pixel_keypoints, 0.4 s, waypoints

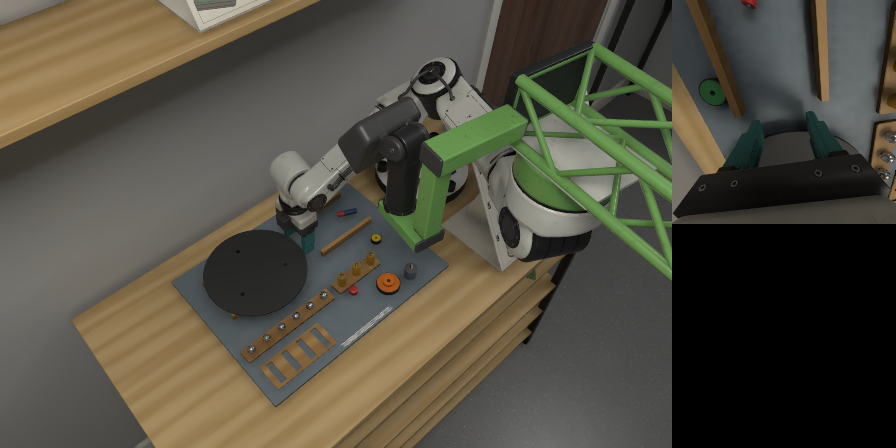R -89 36 1369, 1 63 77, 66 58 -48, 60. Base. Camera 1120, -1 -63 -77

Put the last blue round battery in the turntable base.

R455470490449506489469534492 B500501500
